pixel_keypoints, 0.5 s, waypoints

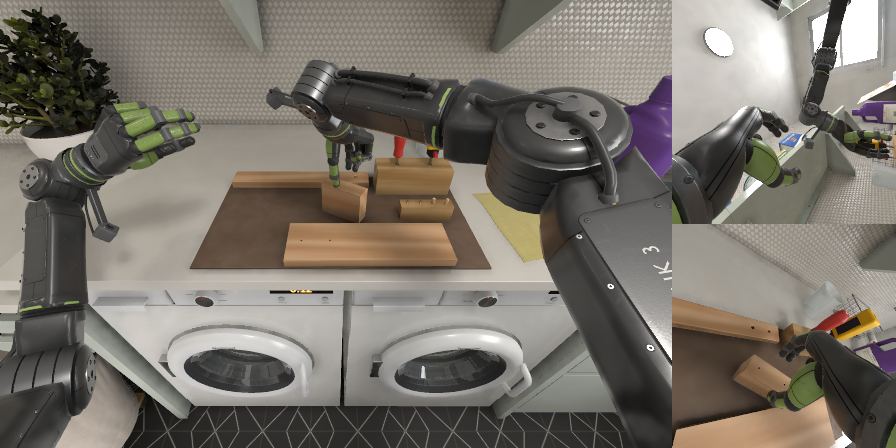R 18 -111 611, 3 75 66, 49 -59 65, 57, tips 15 11 124, 24 83 125, 7 83 126, -10 40 66, -21 39 60. L -238 -145 450, 77 -43 47, -48 10 87, 60, tips 15 -9 125, 24 -84 126, 6 -84 125, -10 -41 66, -21 -39 60. Base. Head 0 41. Camera 438, 0 -75 -66

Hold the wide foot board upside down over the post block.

R507333489500428494514407488t500499500i500500500m500500500l500500500 L265399499351376495352349504t500500500i500500500m500500500r500500500l500500500 B500500500 E499500
